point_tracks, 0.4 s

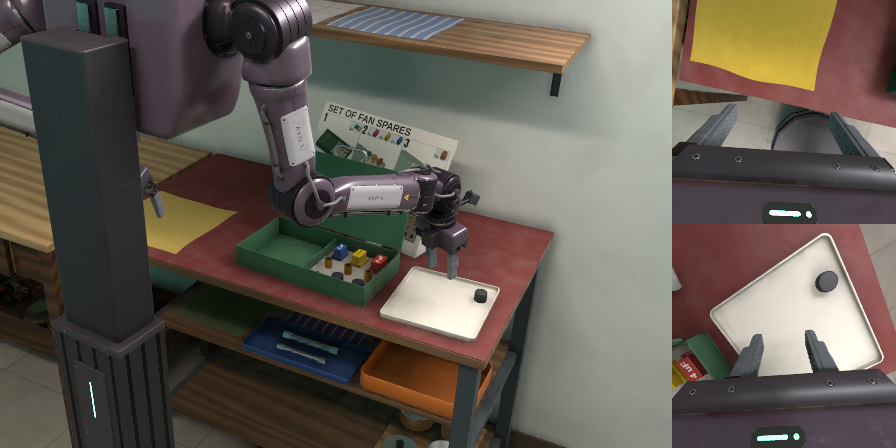R 232 95 1650, 9 82 56, 63 39 -68, 50. L -459 -39 1738, 9 67 74, 95 17 -27, 110. Base. Camera 1702, 3 -89 -46
0: (440.2, 221.0, 1.583)
1: (429.7, 259.6, 1.673)
2: (452.6, 273.2, 1.626)
10: (119.9, 168.2, 1.649)
11: (160.5, 210.6, 1.720)
12: (111.2, 201.2, 1.756)
base: (0.000, 0.000, 0.000)

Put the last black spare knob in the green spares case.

0: (478.0, 225.5, 1.580)
1: (468.2, 264.0, 1.671)
2: (489.2, 278.8, 1.619)
10: (120.1, 168.2, 1.650)
11: (160.7, 210.7, 1.720)
12: (111.3, 201.2, 1.756)
